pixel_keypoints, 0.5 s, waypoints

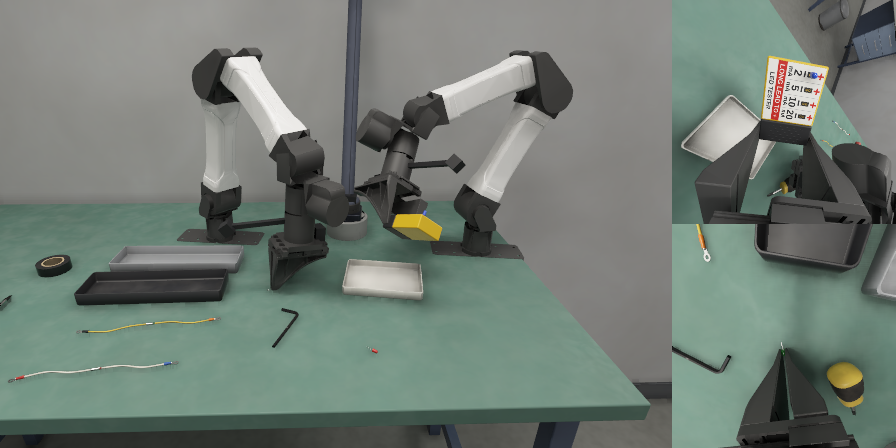R -118 114 812, -8 94 34, -40 -34 85, 4. L 111 1 754, -28 91 -31, -76 -40 -50, 55. Camera 450, 0 -91 -41

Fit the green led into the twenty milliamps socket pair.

R440442468453540455449536451 L576412500548488503573509497
